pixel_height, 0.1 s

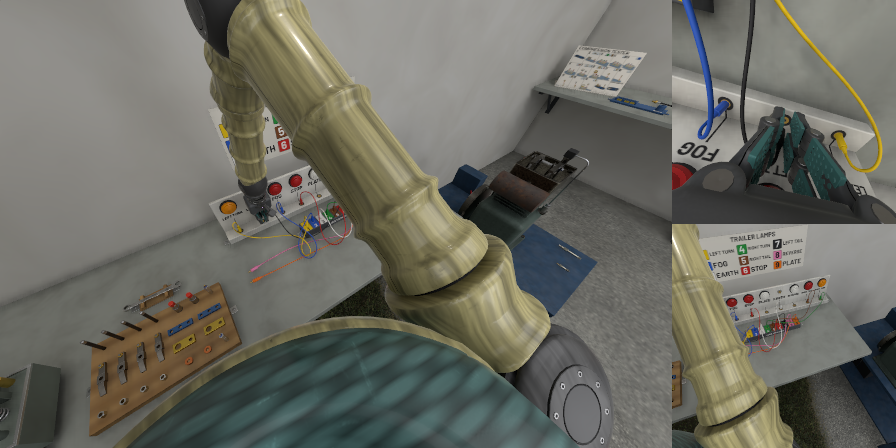R -301 665 620, -18 95 27, -83 0 -56, 11. Base. Head -26 49. Camera 746, 0 75 66, 100 0 0

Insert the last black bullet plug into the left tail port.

R261217071500500500489 B500500500 E501500
